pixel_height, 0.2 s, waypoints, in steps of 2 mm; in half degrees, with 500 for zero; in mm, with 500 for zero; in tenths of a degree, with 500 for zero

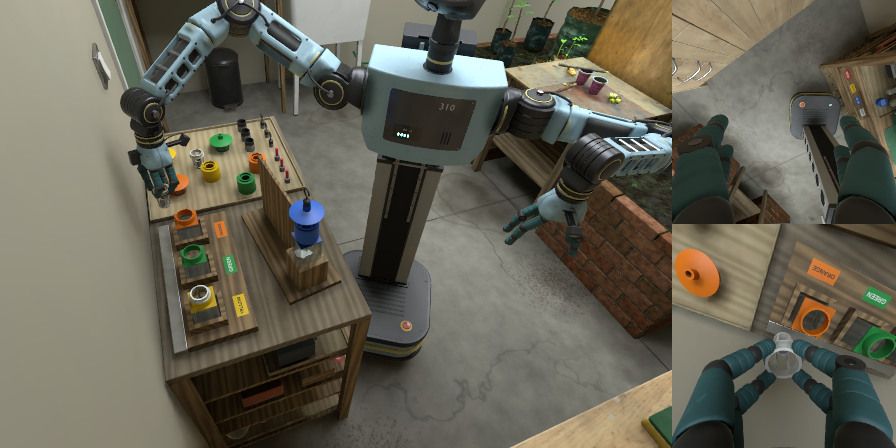R -403 704 748, -7 99 -7, 69 0 -72, 15, tips 19 -16 129, 19 16 130, -19 17 130, -19 -17 130. L 479 639 564, 0 100 0, -98 0 19, 112, tips 19 66 131, 19 -66 131, -19 -66 131, -19 66 131. Base. Camera 1708, 4 74 68, 100 -5 0

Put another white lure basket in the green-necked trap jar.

R169202506500486500485t499519491i500469482m500468481r500532481 L540238535500500500500 B500500500
